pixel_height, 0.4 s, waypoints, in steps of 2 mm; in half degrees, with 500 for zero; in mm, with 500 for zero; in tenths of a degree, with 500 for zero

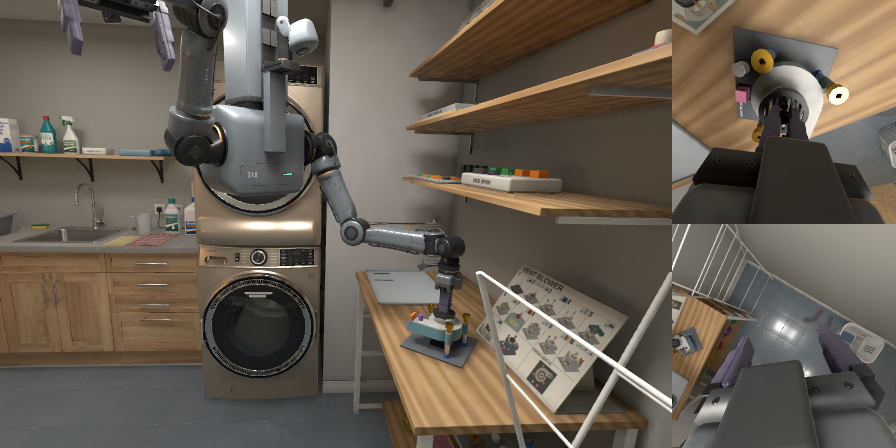R -280 -130 488, 30 90 -31, -72 0 -69, 94. L 376 483 1075, 0 100 0, -59 0 -81, 14. Base. Camera 1515, 1 19 98, 100 -3 0

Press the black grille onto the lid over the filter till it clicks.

L444309512500501500486 B500500500
